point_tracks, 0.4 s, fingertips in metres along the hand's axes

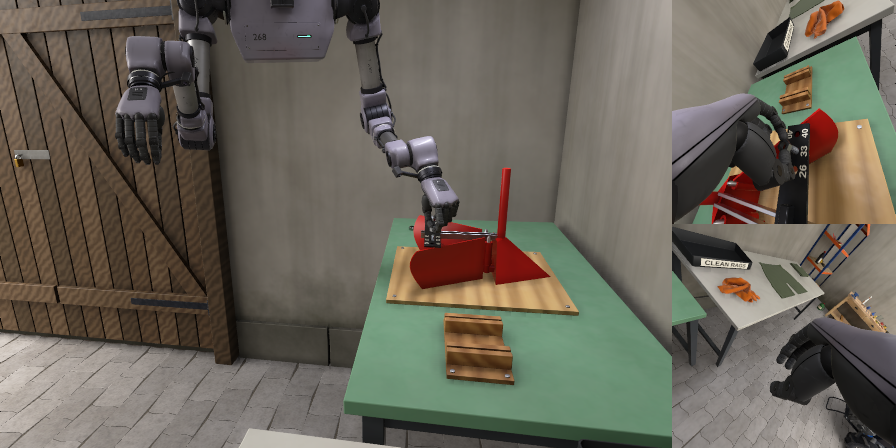R -364 -137 905, 2 96 29, 15 29 -95, 27, tips 15 26 125, 22 68 126, 5 68 125, -13 68 121, -33 69 109. L 257 20 1176, 2 96 29, -32 -27 91, 5, tips 15 -31 108, 22 -59 109, 5 -45 63, -12 -43 55, -28 -40 50. Base. Camera 516, -3 -96 -29
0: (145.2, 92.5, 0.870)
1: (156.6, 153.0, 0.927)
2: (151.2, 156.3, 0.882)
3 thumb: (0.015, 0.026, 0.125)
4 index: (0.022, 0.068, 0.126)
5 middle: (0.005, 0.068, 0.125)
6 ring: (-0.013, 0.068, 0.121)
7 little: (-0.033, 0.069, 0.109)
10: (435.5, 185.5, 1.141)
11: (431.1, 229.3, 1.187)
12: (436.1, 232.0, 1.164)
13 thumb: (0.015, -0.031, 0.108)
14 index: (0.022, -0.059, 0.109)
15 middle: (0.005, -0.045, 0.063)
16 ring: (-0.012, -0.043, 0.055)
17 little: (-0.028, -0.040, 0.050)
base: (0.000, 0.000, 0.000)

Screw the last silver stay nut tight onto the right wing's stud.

0: (145.1, 92.4, 0.870)
1: (156.5, 153.0, 0.927)
2: (151.1, 156.3, 0.882)
4 index: (0.023, 0.068, 0.126)
6 ring: (-0.013, 0.069, 0.122)
7 little: (-0.033, 0.068, 0.109)
10: (434.4, 188.6, 1.146)
11: (428.9, 233.1, 1.184)
12: (436.5, 233.8, 1.176)
13 thumb: (0.017, -0.037, 0.107)
14 index: (0.021, -0.052, 0.105)
